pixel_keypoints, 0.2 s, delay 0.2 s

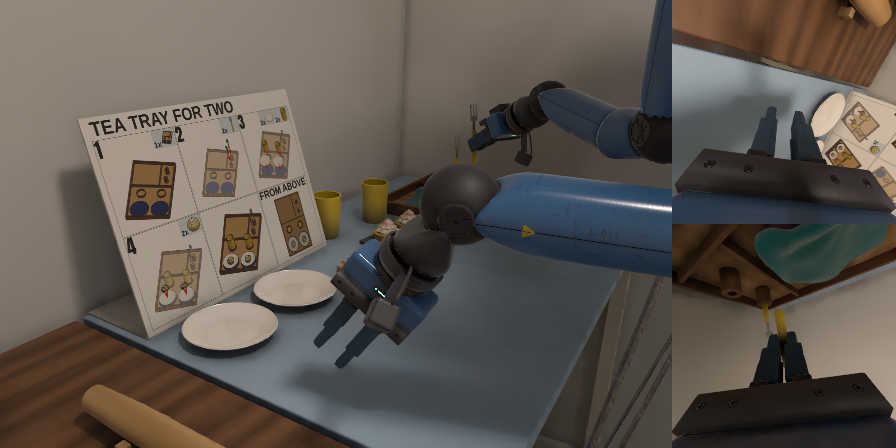R 322 -183 1335, -42 26 87, -87 15 -47, 10. L 2 135 655, -51 69 52, -73 -67 17, 22. Base. Camera 411, 0 -94 -33

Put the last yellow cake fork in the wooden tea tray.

R687379550656394547649396552 L560576500 B500500500
